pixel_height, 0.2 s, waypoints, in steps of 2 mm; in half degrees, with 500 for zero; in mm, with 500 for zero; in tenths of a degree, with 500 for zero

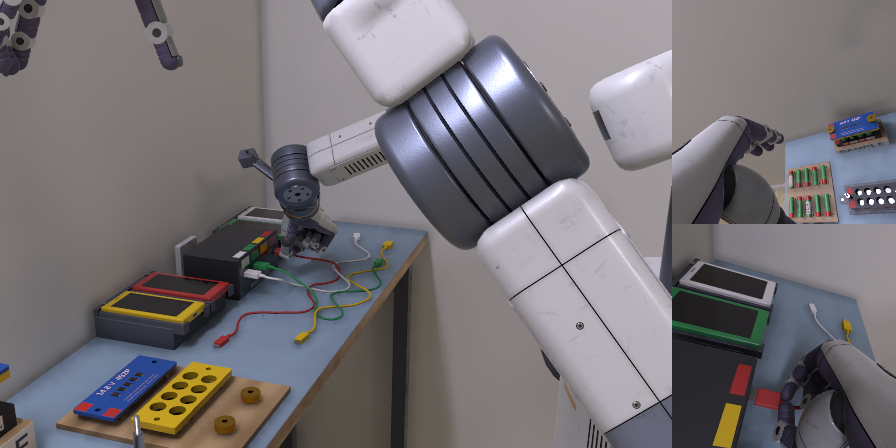R -78 504 1322, -31 94 15, 53 3 85, 0, tips 15 41 106, 18 56 108, 6 44 64, -10 43 57, -22 42 51. L -187 77 636, 0 100 0, 100 0 4, 96, tips 15 12 123, 21 -106 124, 4 -106 125, -13 -107 122, -28 -104 102. Base. Camera 1337, 0 32 95, 100 0 0

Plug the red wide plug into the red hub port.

R285256416500505500500t503506497i501493496m500501499r499500499l500500500 L090054630500500500500 B500500500
